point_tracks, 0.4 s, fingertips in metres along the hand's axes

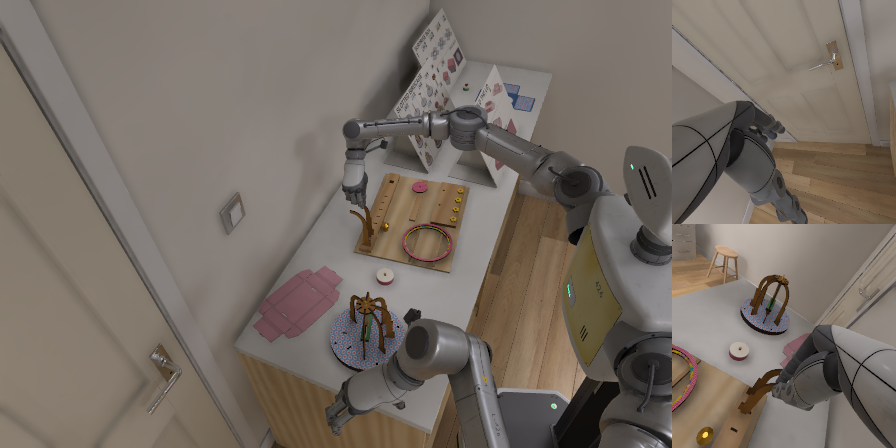R 85 -67 1602, 20 71 68, -32 70 -64, 0, tips 18 45 134, 18 58 135, 7 48 71, -11 45 62. L 57 338 909, 7 68 73, 97 -21 9, 104, tips 9 10 133, 25 -112 135, 6 -113 135, -11 -113 131. Base. Camera 1310, -7 -68 -73
0: (354.6, 173.6, 1.521)
1: (362.0, 200.2, 1.609)
2: (360.3, 204.4, 1.596)
3 thumb: (0.018, 0.045, 0.134)
4 index: (0.018, 0.058, 0.135)
5 middle: (0.007, 0.048, 0.071)
6 ring: (-0.011, 0.045, 0.062)
10: (364.2, 377.2, 0.822)
11: (398.5, 398.9, 0.915)
12: (333.4, 415.2, 0.903)
13 thumb: (0.009, 0.010, 0.133)
14 index: (0.025, -0.112, 0.135)
15 middle: (0.006, -0.113, 0.135)
16 ring: (-0.011, -0.113, 0.131)
base: (0.000, 0.000, 0.000)

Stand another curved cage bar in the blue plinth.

0: (354.4, 171.4, 1.515)
1: (361.9, 198.2, 1.602)
2: (360.1, 202.4, 1.590)
3 thumb: (0.021, 0.071, 0.122)
4 index: (0.023, 0.033, 0.122)
5 middle: (0.007, 0.049, 0.068)
6 ring: (-0.011, 0.047, 0.060)
10: (364.1, 377.2, 0.822)
11: (398.5, 398.8, 0.915)
12: (333.4, 415.1, 0.904)
